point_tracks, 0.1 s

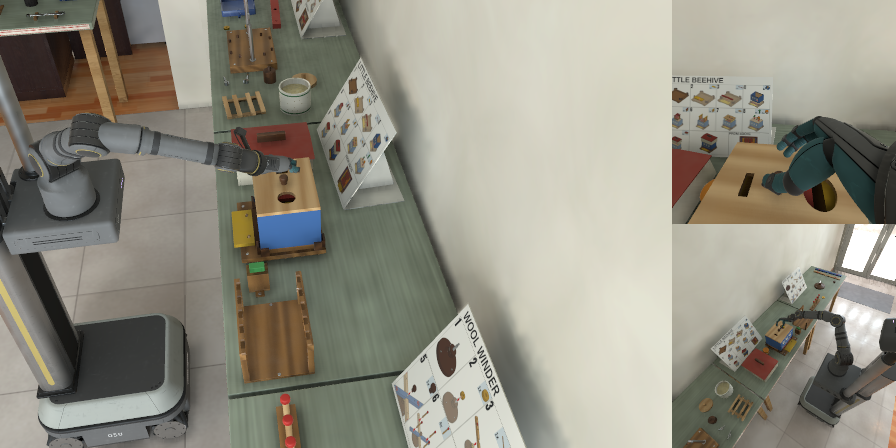R -142 -155 1784, 6 5 100, 99 8 -6, 35, tips 12 15 105, 18 63 106, 3 63 105. Base. Camera 1350, 0 -73 -69
0: (275.2, 158.6, 1.664)
1: (271.8, 164.5, 1.785)
2: (292.1, 166.1, 1.782)
3: (0.012, 0.015, 0.105)
4: (0.018, 0.063, 0.106)
5: (0.003, 0.063, 0.105)
base: (0.000, 0.000, 0.000)

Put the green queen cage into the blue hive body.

0: (275.1, 157.1, 1.661)
1: (271.6, 163.1, 1.782)
2: (292.0, 164.6, 1.779)
3: (0.013, 0.015, 0.105)
4: (0.018, 0.064, 0.106)
